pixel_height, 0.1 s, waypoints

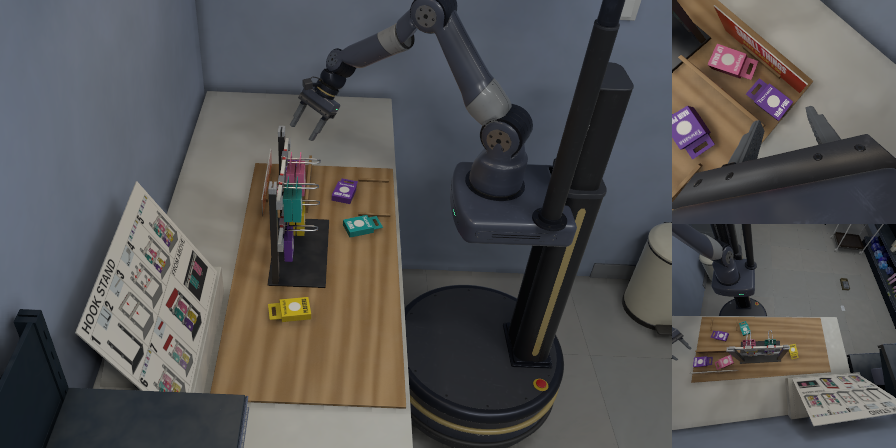R -61 1144 1763, -47 84 -25, -77 -26 58, 63. Base. Camera 1277, 2 65 76, 100 -3 0

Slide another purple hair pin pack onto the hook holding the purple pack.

R297140107520471480500 B500500500
